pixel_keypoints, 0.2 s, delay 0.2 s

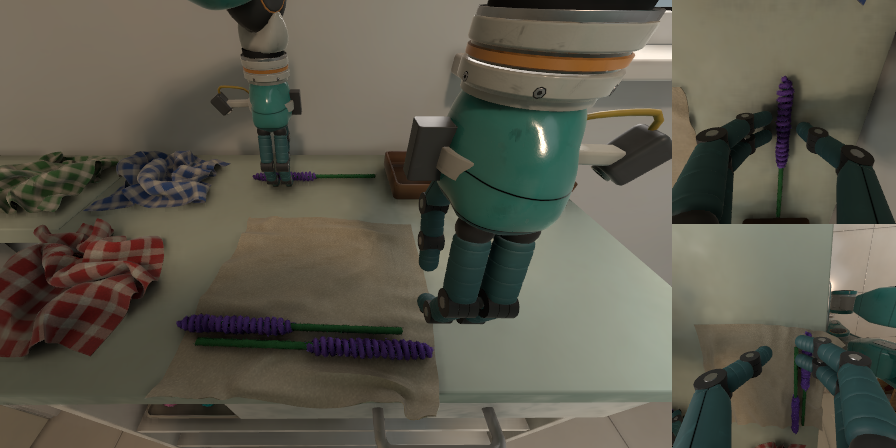R 86 46 216, 0 73 68, -1 68 -73, 25, tips 0 -22 145, 12 20 146, -12 20 146. L -94 -93 446, -1 71 70, -1 -70 71, 26, tips 0 23 146, 12 -21 146, -12 -21 146. Base. Head 0 42. Camera 1049, 0 -74 -67

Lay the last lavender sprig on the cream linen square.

R659380500591545507608617492t500500500i500500500m500500500 L435314500448412493445429508t500495499i500503500m500503500
